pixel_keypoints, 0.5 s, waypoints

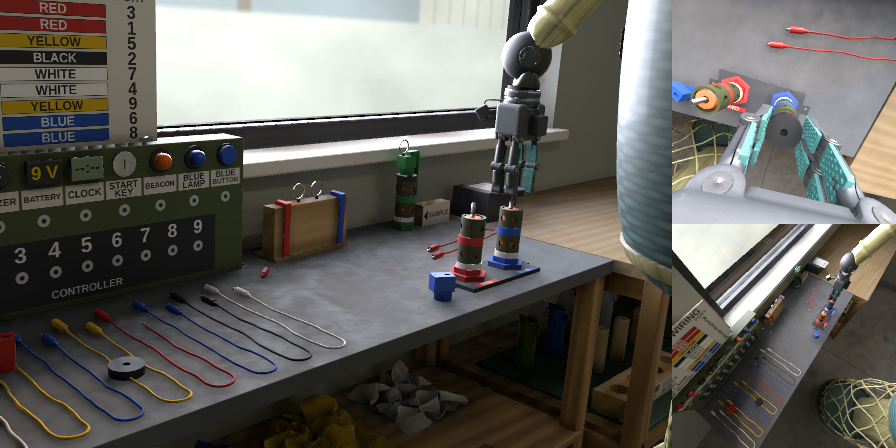R 330 -76 1403, -5 97 24, 73 -13 67, 42. Base. Camera 423, 5 -97 -24

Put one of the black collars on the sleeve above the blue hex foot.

R682346501666445504682440499 B500500500
